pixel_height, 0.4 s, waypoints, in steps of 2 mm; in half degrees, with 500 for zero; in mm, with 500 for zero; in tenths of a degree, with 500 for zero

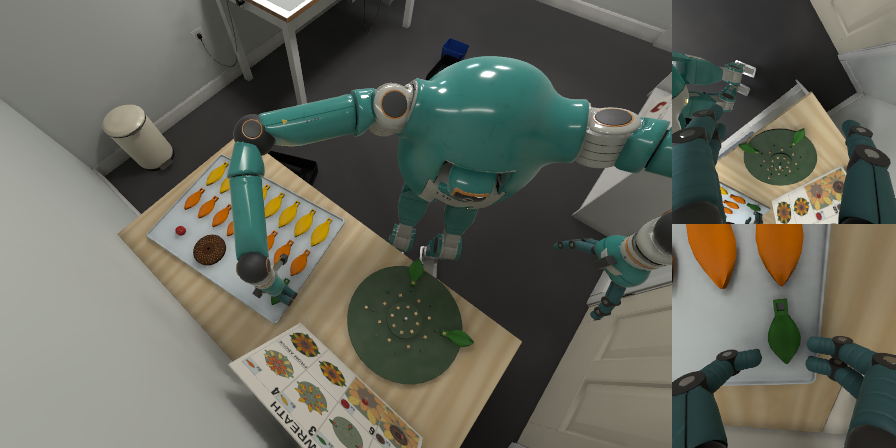R -216 891 209, 0 100 0, 86 1 -52, 43, tips 0 -31 129, 12 30 130, -12 29 131. L 476 652 173, 1 100 0, 13 0 -99, 126, tips 0 75 145, 12 -74 147, -12 -74 147. Base. Camera 1711, -4 90 43, 100 5 0

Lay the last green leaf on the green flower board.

R279292391500495500499t500500500i500500501m500500500 L579277529 B500500500
